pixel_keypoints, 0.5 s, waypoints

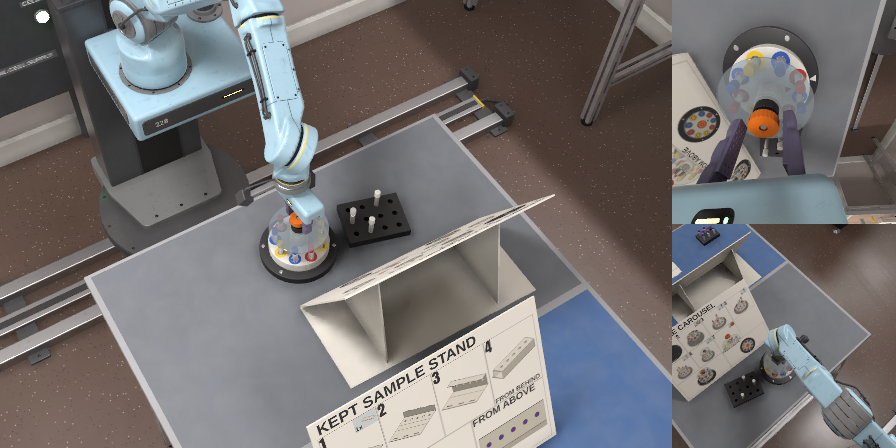R -83 -27 1637, -3 57 82, -58 -68 45, 44. Camera 1445, 3 -57 -82

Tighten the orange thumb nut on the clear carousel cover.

R456421499460485505453474493
